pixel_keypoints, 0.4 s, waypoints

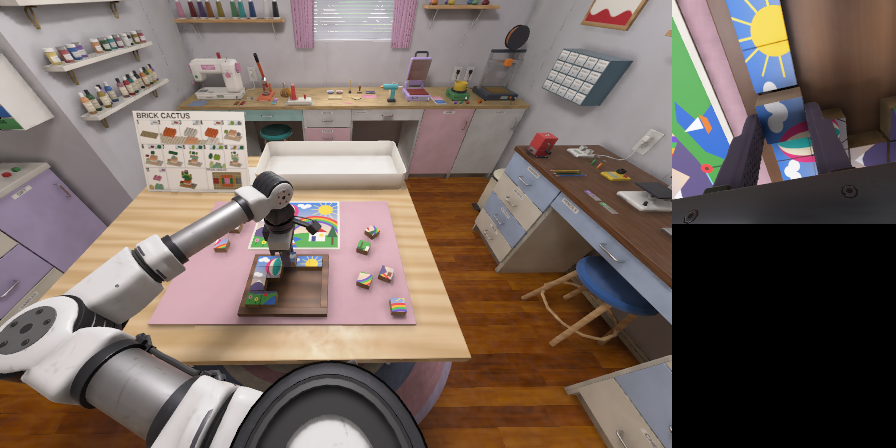R -132 88 646, 0 71 71, 0 71 -71, 35. Base. Camera 586, 0 -71 -71

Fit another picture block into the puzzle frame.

R446504515454539508451559518 B500500500
